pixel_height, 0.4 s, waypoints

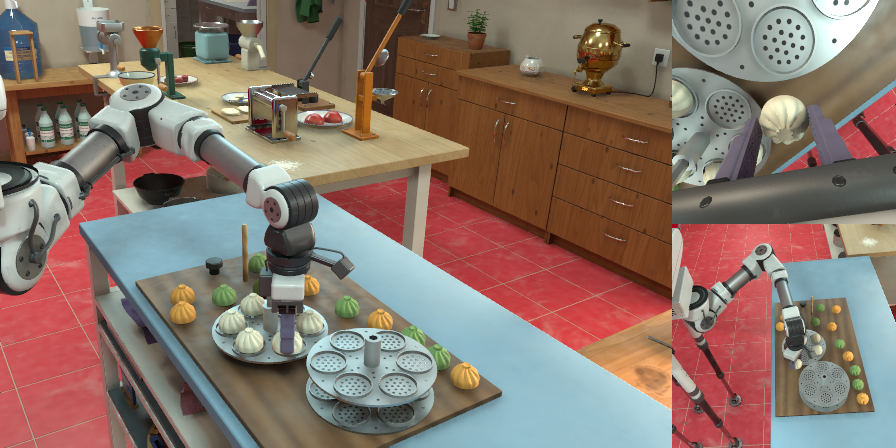R -55 598 921, -1 100 -1, 2 -1 -100, 47. Base. Camera 706, 1 40 92, 100 -4 0

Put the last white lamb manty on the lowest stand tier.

R289315100500500499497 B500500500
